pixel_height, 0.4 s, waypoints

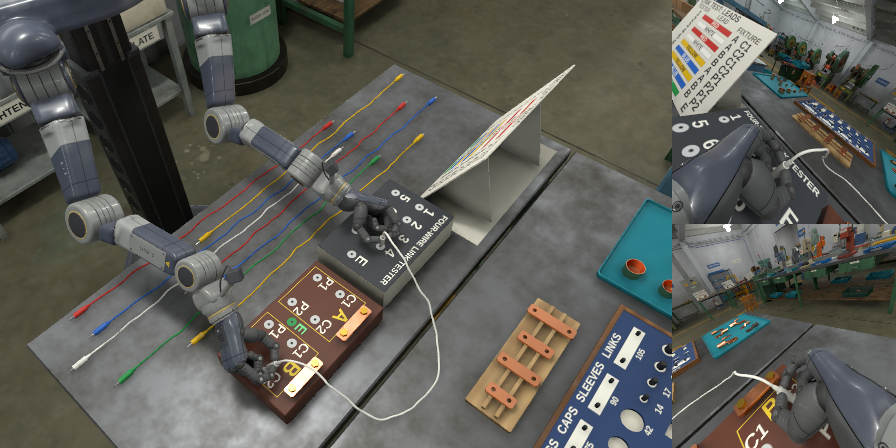R -118 983 434, 79 60 -15, -20 3 -98, 0, tips 19 35 107, 21 55 108, 6 45 63, -10 44 55, -22 42 50. L 99 951 702, 28 47 -84, -94 -3 -33, 1, tips 18 -35 106, 20 -56 107, 6 -45 63, -10 -44 55, -22 -42 50. Base. Camera 1058, 0 78 62, 100 1 0

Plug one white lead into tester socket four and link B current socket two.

R276367073499500500499t503510496i500490493m500500500r500500500l500500500 L383244105500500500499t501492497i501508495m500500500r499500500l501500500 B500500500
